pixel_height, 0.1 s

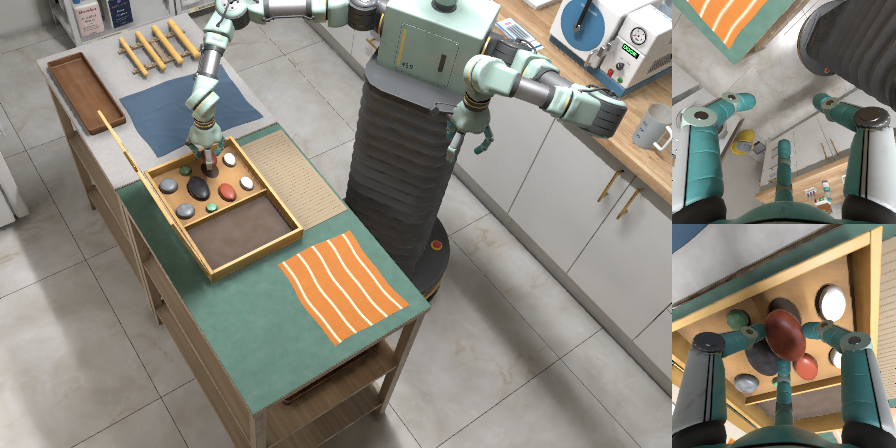R -257 1525 1333, -1 100 1, 95 1 -30, 46, tips 0 -31 145, 28 15 146, -27 15 146. L 415 1182 1114, 0 100 0, -43 0 90, 73, tips 0 45 146, 39 -22 146, -39 -22 146. Base. Camera 1604, 7 81 59, 100 -9 0

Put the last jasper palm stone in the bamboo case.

R207157075500500499485t500507498i487495496m511496497 L459146422500500500501t500500500i500500500m500500500 B500500500
